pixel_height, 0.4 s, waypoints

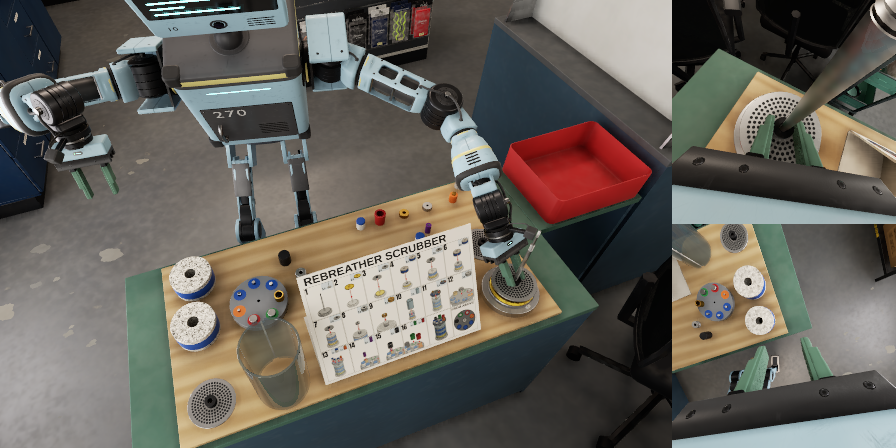R -571 710 688, 6 97 -25, -97 0 -22, 46. L 419 1000 604, 36 76 -54, -83 0 -56, 27. Base. Camera 1084, -4 78 62, 100 5 0

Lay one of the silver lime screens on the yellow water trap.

R101189374 L514277084501500501519 B500500500
